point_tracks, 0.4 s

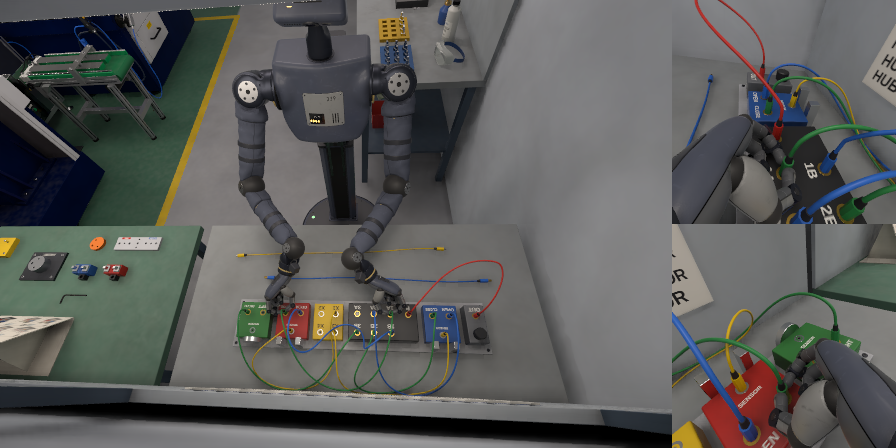R -170 296 994, 31 91 28, -92 36 -16, 2, tips 20 35 107, 18 58 108, 7 45 63, -10 43 55, -22 42 51. L 177 292 960, 11 97 19, -99 10 7, 1, tips 22 -35 106, 19 -57 108, 7 -45 63, -11 -43 55, -22 -42 50. Base. Camera 1053, -8 -49 -87
0: (270.7, 281.3, 0.960)
1: (287.0, 310.8, 0.996)
2: (280.9, 313.4, 0.992)
3: (0.020, 0.035, 0.107)
4: (0.018, 0.058, 0.108)
5: (0.007, 0.045, 0.063)
6: (-0.010, 0.043, 0.055)
7: (-0.022, 0.042, 0.051)
10: (387.2, 278.9, 0.936)
11: (386.7, 314.2, 0.960)
12: (393.4, 313.7, 0.959)
13: (0.022, -0.035, 0.106)
14: (0.019, -0.057, 0.108)
15: (0.007, -0.045, 0.063)
16: (-0.011, -0.043, 0.055)
17: (-0.022, -0.042, 0.050)
base: (0.000, 0.000, 0.000)

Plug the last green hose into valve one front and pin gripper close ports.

0: (270.8, 281.6, 0.962)
1: (286.9, 311.0, 0.997)
2: (281.2, 313.5, 0.994)
3: (0.021, 0.059, 0.089)
4: (0.024, 0.034, 0.089)
7: (-0.021, 0.041, 0.051)
10: (387.2, 279.9, 0.940)
11: (386.7, 314.6, 0.967)
12: (392.9, 314.2, 0.965)
13: (0.021, -0.060, 0.089)
14: (0.024, -0.033, 0.089)
16: (-0.010, -0.043, 0.055)
17: (-0.021, -0.041, 0.051)
base: (0.000, 0.000, 0.001)
